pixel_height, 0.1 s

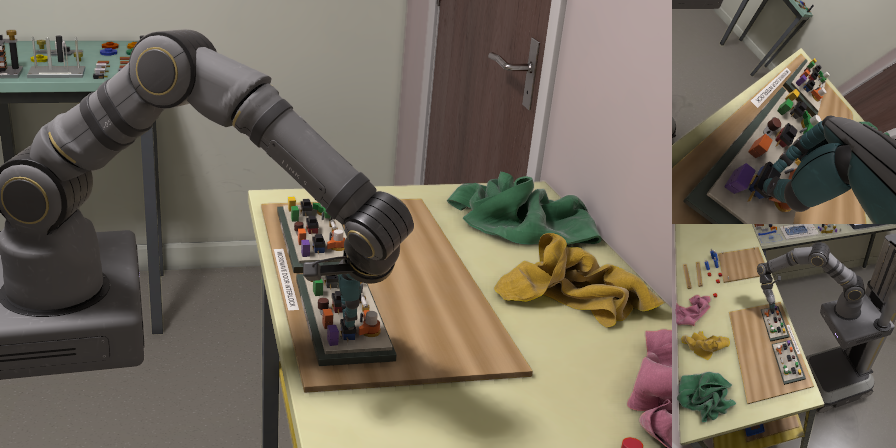R 43 620 1023, 0 100 0, -11 0 99, 2, tips 13 29 104, 14 49 105, 5 38 53. Base. Camera 676, 2 43 90, 100 -4 0

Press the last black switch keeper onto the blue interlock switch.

R348317054500500500502t500499500i499502500m500500500 B500500500
